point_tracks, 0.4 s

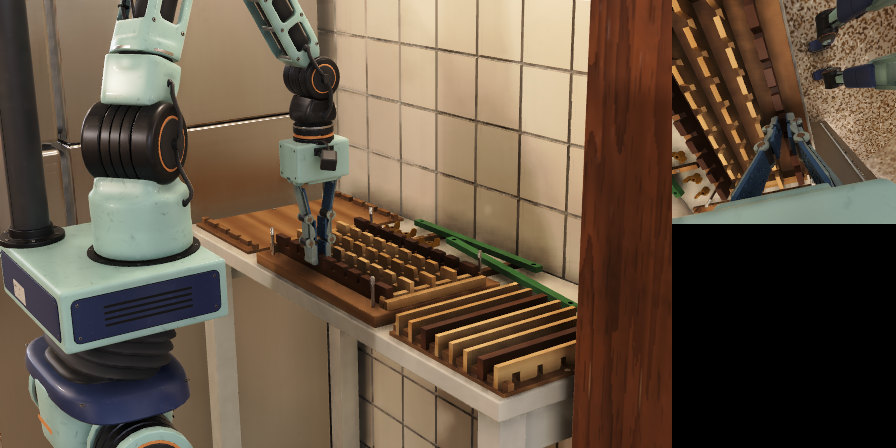R -29 42 1721, 3 96 29, -85 18 -50, 11. Base. Camera 590, -3 -96 -29
0: (314.1, 176.6, 1.686)
1: (325.0, 247.1, 1.729)
2: (308.5, 250.9, 1.713)
base: (0.000, 0.000, 0.000)

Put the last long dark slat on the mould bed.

0: (313.3, 177.7, 1.687)
1: (328.3, 247.3, 1.734)
2: (303.8, 252.8, 1.711)
